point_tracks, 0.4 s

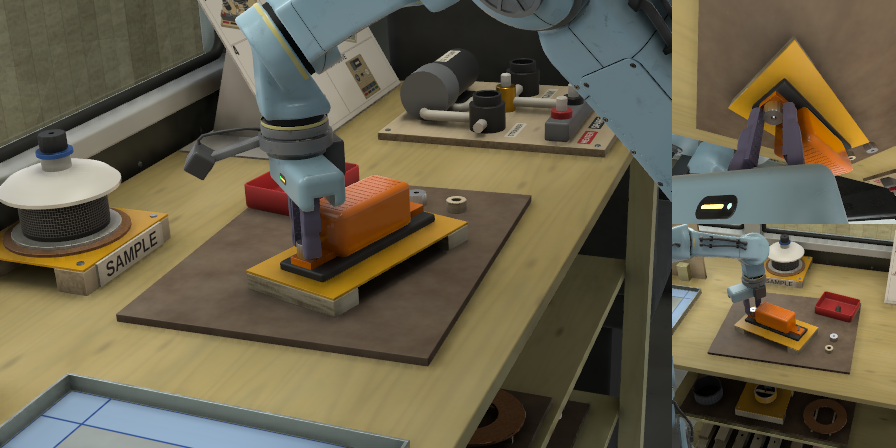R -32 11 1054, 5 92 38, -33 -34 88, 22. Camera 1331, -6 -92 -38
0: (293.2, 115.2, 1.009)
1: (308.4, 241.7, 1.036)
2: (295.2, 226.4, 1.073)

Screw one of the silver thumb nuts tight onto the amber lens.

0: (293.2, 116.9, 1.011)
1: (307.6, 242.2, 1.040)
2: (296.0, 228.6, 1.073)
